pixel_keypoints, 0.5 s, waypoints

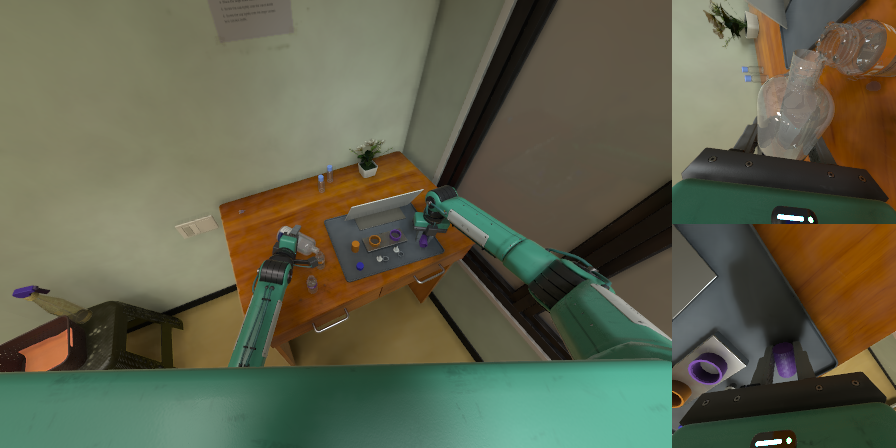R 323 57 920, 0 65 76, 99 9 -7, 27. L -138 43 857, 13 -44 89, -18 87 46, 60. Base. Head -1 52. Camera 776, 0 -62 -79

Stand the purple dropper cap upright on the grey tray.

R595489500580520500589522501 L449546507460532504461506512 B500500500
